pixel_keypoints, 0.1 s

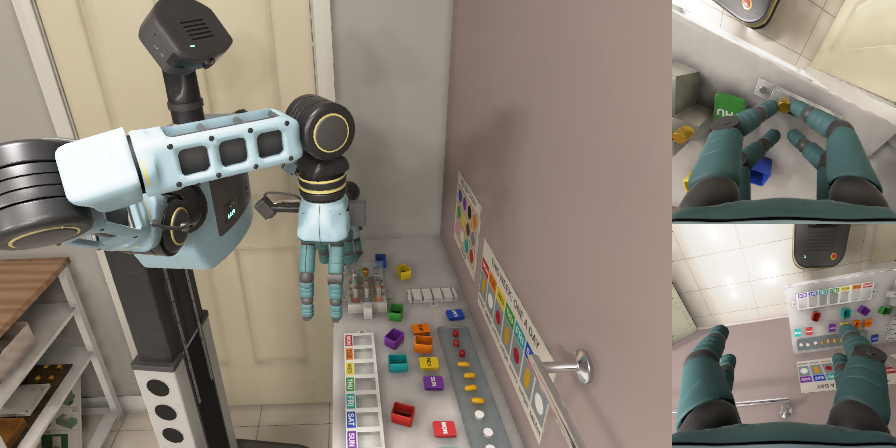R -9 80 657, 5 88 47, 15 -47 87, 112, tips 19 -66 131, 19 66 131, -19 66 131, -19 -66 131. L 40 108 1512, 4 89 46, -41 -40 82, 10, tips 19 13 132, 19 -13 132, -19 -12 131, -19 12 131. Base. Camera 831, -5 -88 -46

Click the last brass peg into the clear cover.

R488467501485627501500545501i500500500m500500500r500500500 L510501502508546504513555499t500500499i500500499m500505500r500495500 B500500500
